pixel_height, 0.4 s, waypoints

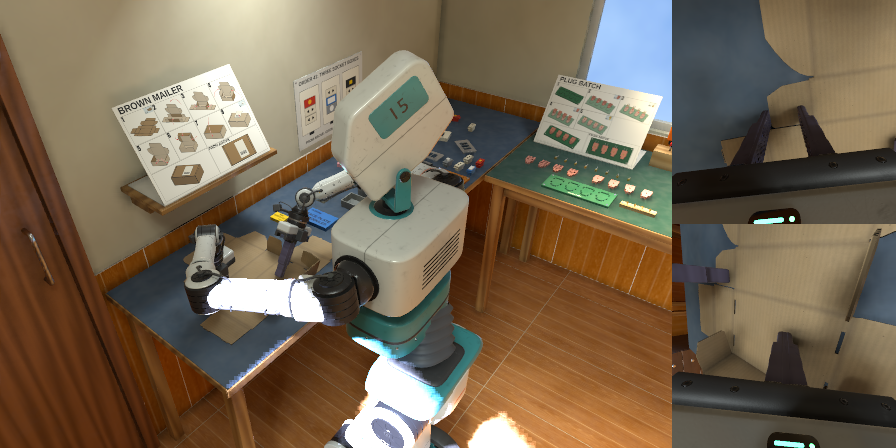R -223 1151 1338, -35 81 -47, 48 59 65, 0. L -400 1152 1233, -5 99 11, 59 -6 80, 44. Base. Camera 1167, -2 58 81, 100 4 0

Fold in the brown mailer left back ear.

R280277000501500498501 L221290031502500498499 B500500500
